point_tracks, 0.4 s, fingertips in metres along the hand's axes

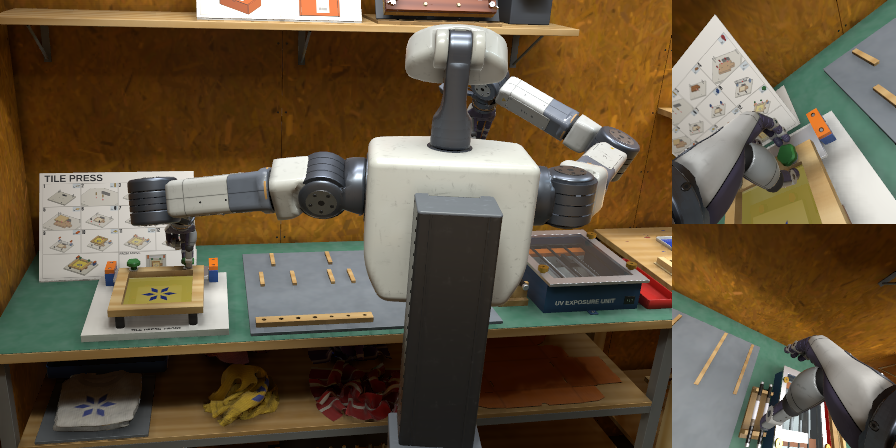R 346 -195 1841, -4 93 36, 4 -36 93, 96, tips 15 -12 123, 21 106 124, 4 106 125, -13 107 122, -28 104 102. L -391 93 1878, -4 94 35, 25 35 -90, 42, tips 15 -18 125, 23 -75 126, 6 -75 125, -10 -40 66, -21 -40 58. Base. Camera 869, 4 -93 -36
0: (473.3, 102.1, 1.799)
1: (471.5, 154.0, 1.787)
2: (465.5, 142.5, 1.896)
3 thumb: (0.015, -0.012, 0.123)
4 index: (0.021, 0.106, 0.124)
5 middle: (0.004, 0.106, 0.125)
6 ring: (-0.013, 0.107, 0.122)
7 little: (-0.028, 0.104, 0.102)
10: (185.7, 215.7, 1.836)
11: (188.0, 262.9, 1.850)
12: (186.6, 253.6, 1.907)
13 thumb: (0.015, -0.018, 0.125)
14 index: (0.023, -0.075, 0.126)
15 middle: (0.006, -0.075, 0.125)
16 ring: (-0.010, -0.040, 0.066)
17 little: (-0.021, -0.040, 0.058)
base: (0.000, 0.000, 0.000)

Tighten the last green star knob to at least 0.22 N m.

10: (185.2, 215.5, 1.837)
11: (195.7, 260.9, 1.863)
12: (178.6, 255.1, 1.895)
17 little: (-0.021, -0.039, 0.059)
